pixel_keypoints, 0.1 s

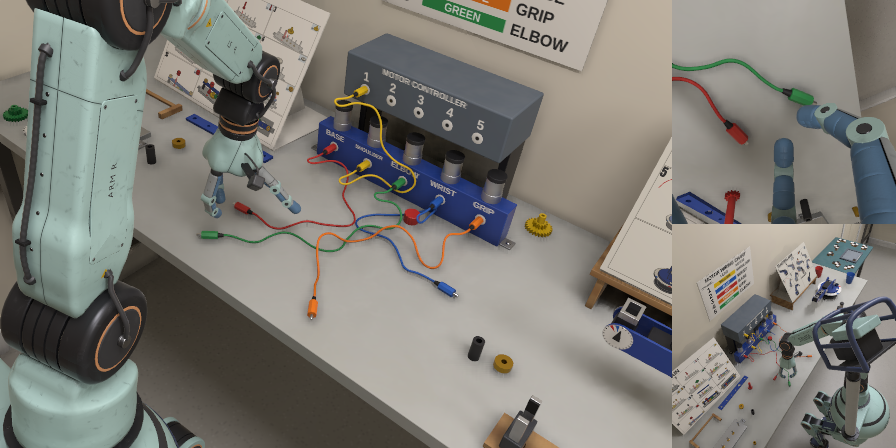R -188 -33 1051, -24 75 62, -97 -20 -13, 90, tips 0 -118 122, 18 10 147, -18 10 147. Base. Camera 729, 8 -77 -64

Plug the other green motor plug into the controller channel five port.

R391394506416488508349471502t500500500i500500500m500500500
